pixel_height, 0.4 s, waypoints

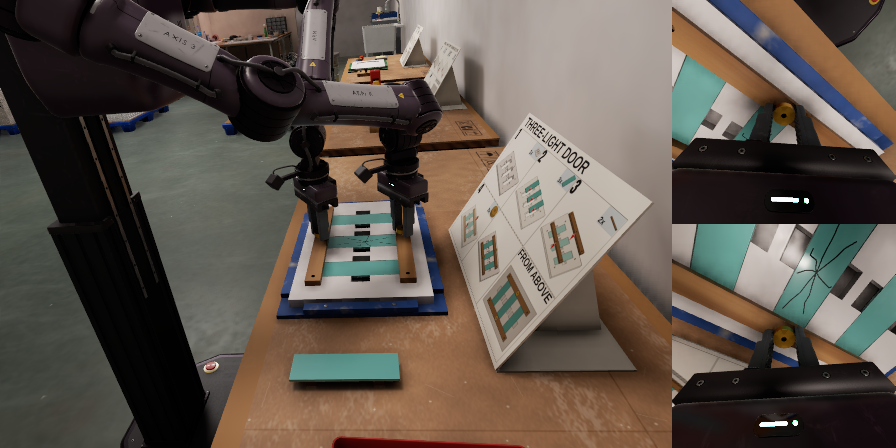R 103 441 800, 0 100 0, -50 0 87, 27. L -75 441 813, 0 100 0, -50 0 87, 27. Base. Camera 489, -4 46 88, 100 9 0

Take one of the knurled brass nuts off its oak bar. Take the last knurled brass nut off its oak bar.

R402227048500393499487 L319230048500393500487 B500500500
